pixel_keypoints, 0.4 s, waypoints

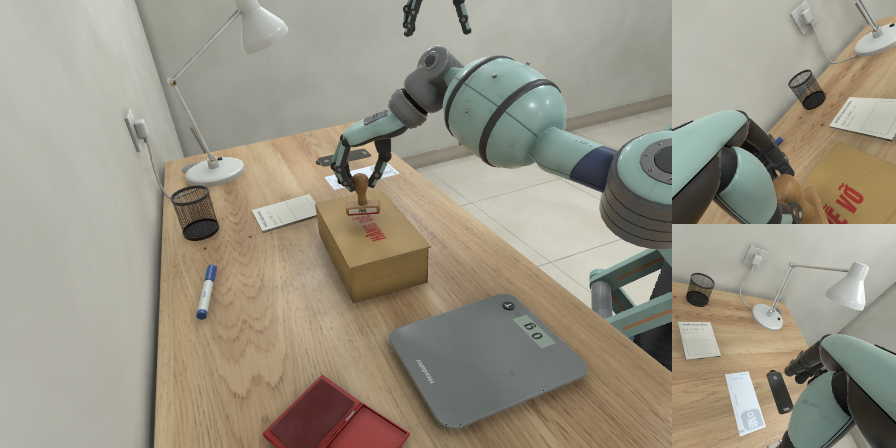R 202 -392 836, 10 84 54, -89 -16 42, 96, tips 15 -12 123, 21 106 124, 4 106 125, -13 107 122. L 44 -78 733, -6 83 55, 99 11 -6, 23, tips 15 -28 124, 21 -66 126, 3 -66 125, -12 -60 122. Camera 497, -10 -84 -53

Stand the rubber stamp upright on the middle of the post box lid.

R601121500 L531337501533437502517434501t502479493i499514496m501507498r500500500
